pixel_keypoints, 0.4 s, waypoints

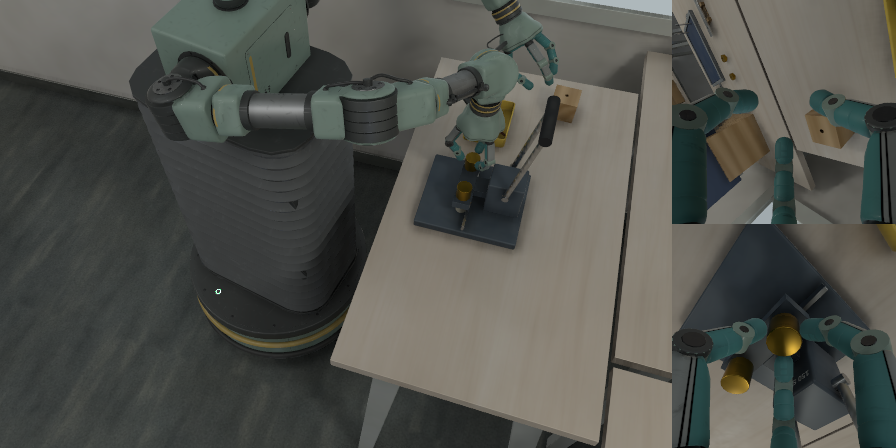R 293 -145 1374, 3 55 83, 99 7 -9, 33, tips 0 -25 146, 21 12 146, -21 12 146. L 454 -322 1413, 55 78 29, -73 29 62, 50, tips 0 33 146, 28 -17 146, -29 -16 146. Base. Camera 1163, -5 -57 -82

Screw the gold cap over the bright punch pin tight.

R644340502621398501649398503t500499501i502501501m498502502 L678210500689291501720269498t500500500i500500500m500500500 B500500500
